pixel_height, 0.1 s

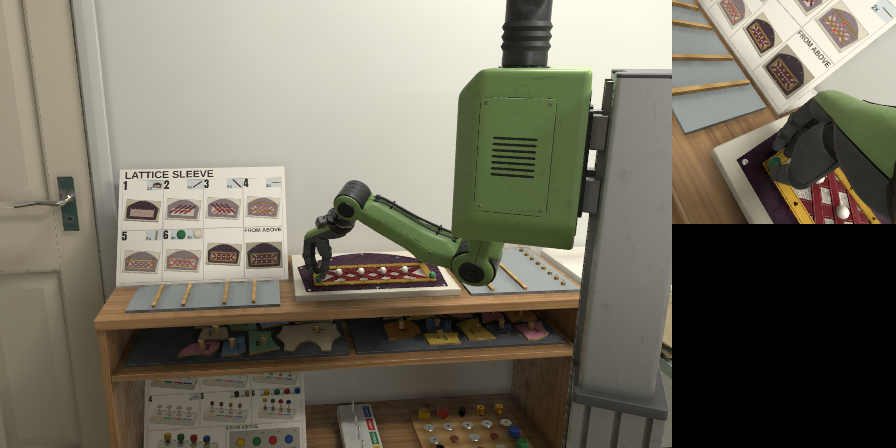R -42 489 1321, -2 100 4, -59 -4 81, 16, tips 14 31 124, 24 62 126, 7 62 125, -10 40 65. Base. Camera 548, 0 27 96, 100 0 0

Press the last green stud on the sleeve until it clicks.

R317270059500500500498t500502500i500498500m500498500r500500501 B500500500
